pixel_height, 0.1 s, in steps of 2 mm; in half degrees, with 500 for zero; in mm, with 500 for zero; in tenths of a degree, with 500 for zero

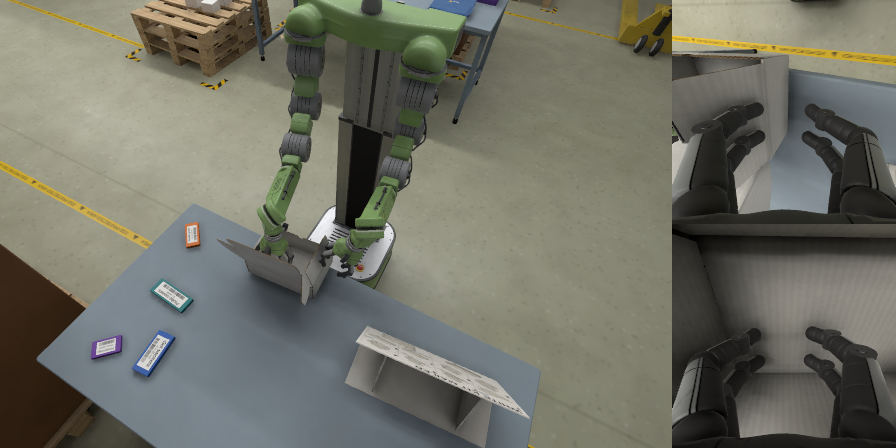R -189 1138 655, -4 99 -13, 93 -1 -37, 49, tips 18 -33 146, 18 32 147, -18 32 146, -18 -32 147. L 20 1052 605, -38 92 5, 84 37 -40, 45, tips 18 30 146, 18 -31 147, -18 -31 146, -18 30 147. Base. Camera 1959, 2 80 59, 100 -2 0

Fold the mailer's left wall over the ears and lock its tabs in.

R276264402501499501516t499495501i500510503m500499500r500501500 L326263453502500499501t500500500i500500500m500500500r500500500 B500500500
